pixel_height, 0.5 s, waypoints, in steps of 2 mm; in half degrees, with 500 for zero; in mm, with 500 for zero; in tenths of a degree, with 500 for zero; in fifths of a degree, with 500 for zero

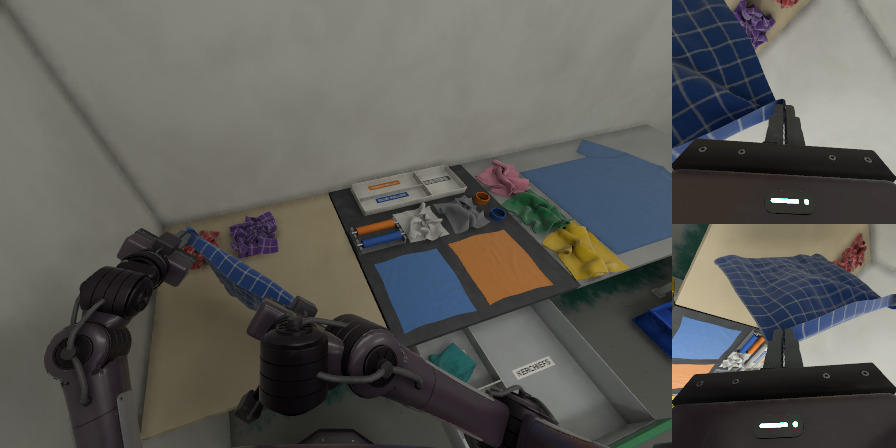R -79 466 201, -18 79 59, -86 -42 30, 2. L -329 471 374, -7 48 87, -81 -54 24, 2. Base. Head 0 49. Camera 1641, 0 75 66, 100 0 0

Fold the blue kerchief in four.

R291314584499500496501 L183237582496499492501 B500500500
